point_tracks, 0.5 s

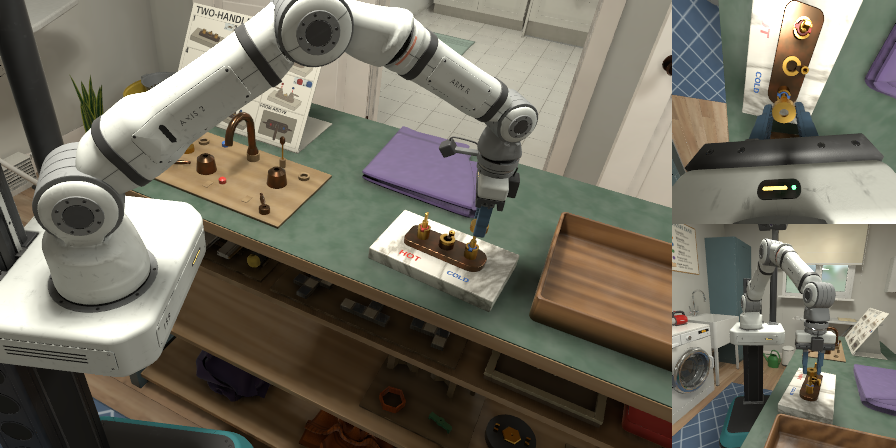R 269 0 1048, -5 78 62, 21 -60 77, 32. Base. Camera 753, 6 -79 -61
0: (493.8, 168.6, 0.974)
1: (478.9, 231.3, 1.028)
2: (479.3, 214.8, 1.069)
base: (0.000, 0.000, 0.000)

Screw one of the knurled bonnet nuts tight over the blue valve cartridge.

0: (488.5, 178.6, 0.988)
1: (474.3, 234.8, 1.055)
2: (474.5, 228.3, 1.070)
